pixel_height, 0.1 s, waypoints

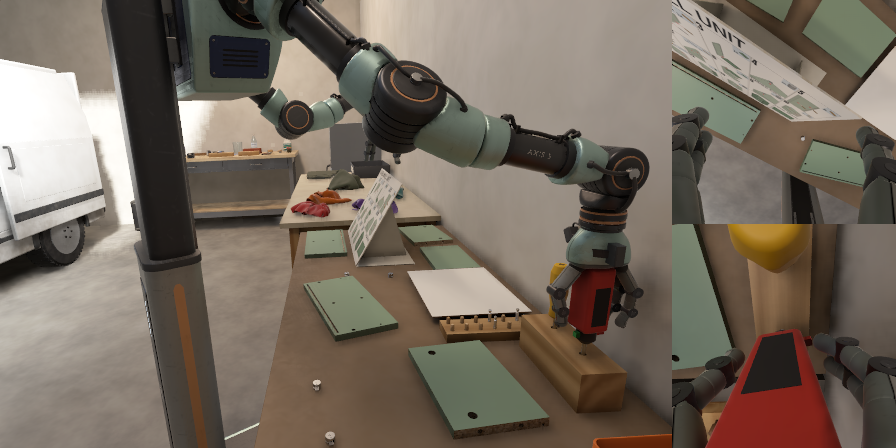R 393 320 570, 0 100 0, 100 0 4, 66, tips 0 -44 146, 12 34 147, -12 44 147. L 147 122 1287, 0 100 0, 52 0 -85, 126, tips 0 75 145, 12 -74 147, -12 -74 147. Base. Camera 458, -1 25 97, 100 4 0

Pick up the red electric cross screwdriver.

R588315138500500500497t500500500i500491500m500500500 L382157337500500500500 B500500501
